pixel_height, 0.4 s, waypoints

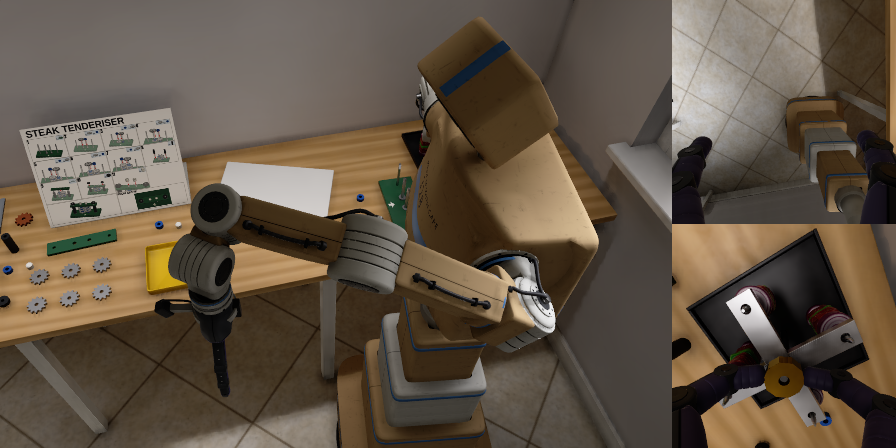R 375 1216 1427, 0 100 1, 28 -1 96, 27, tips 0 -22 129, 0 21 131. L -169 847 434, 0 100 0, -8 0 100, 126, tips 0 75 146, 0 -74 147. Base. Camera 1336, 1 77 64, 100 -1 0

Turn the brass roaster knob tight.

R445124121500610500485t500505498i500491496 L226346489500500500500 B500500500
